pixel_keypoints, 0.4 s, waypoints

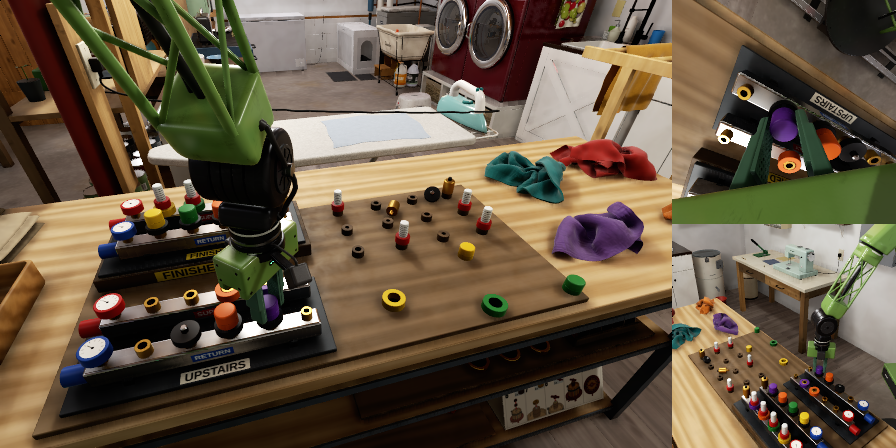R -101 130 529, 0 81 59, -50 51 -70, 30. Base. Camera 1367, 0 -81 -59

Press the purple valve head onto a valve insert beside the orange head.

R422538505445608513418651493 B500500500
